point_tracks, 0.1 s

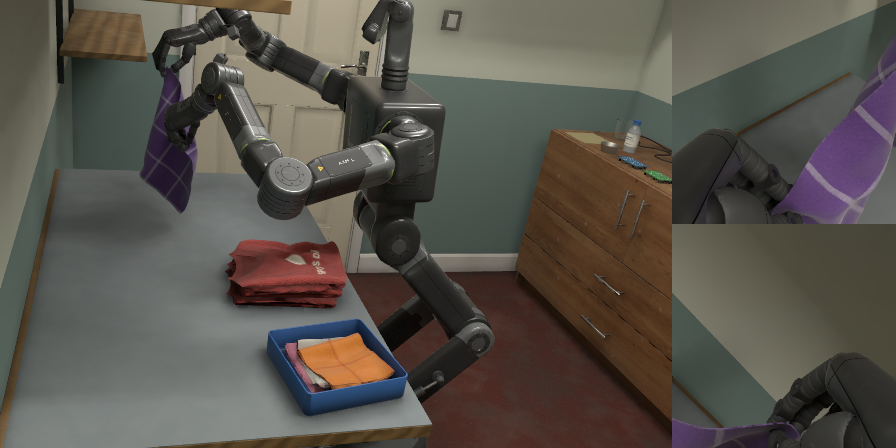R -419 -378 1764, -44 82 36, -82 -20 -54, 0, tips 16 45 121, 22 57 125, 4 55 123, -13 53 122, -27 54 109. L -351 -202 1669, -3 61 79, 100 4 1, 0, tips 15 -41 125, 22 -51 126, 4 -49 126, -13 -47 122, -28 -49 110. Base. Camera 784, 13 -91 -40
0: (184.1, 26.8, 1.722)
1: (170.3, 72.6, 1.770)
2: (162.7, 70.0, 1.759)
3: (0.016, 0.045, 0.121)
4: (0.022, 0.057, 0.125)
5: (0.004, 0.055, 0.123)
6: (-0.013, 0.053, 0.122)
7: (-0.027, 0.054, 0.109)
10: (178.6, 99.1, 1.574)
11: (190.1, 137.4, 1.669)
12: (181.6, 137.1, 1.669)
13: (0.015, -0.041, 0.125)
14: (0.022, -0.051, 0.126)
15: (0.004, -0.049, 0.126)
16: (-0.013, -0.047, 0.122)
17: (-0.028, -0.049, 0.110)
base: (0.000, 0.000, 0.000)

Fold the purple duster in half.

0: (180.6, 29.6, 1.728)
1: (167.8, 75.8, 1.774)
2: (160.2, 73.5, 1.763)
3: (0.017, 0.055, 0.117)
4: (0.020, 0.047, 0.122)
5: (0.004, 0.053, 0.123)
10: (174.9, 93.2, 1.567)
11: (185.4, 135.4, 1.654)
12: (176.9, 134.4, 1.655)
13: (0.018, -0.064, 0.115)
14: (0.020, -0.038, 0.120)
15: (0.005, -0.041, 0.123)
17: (-0.027, -0.049, 0.110)
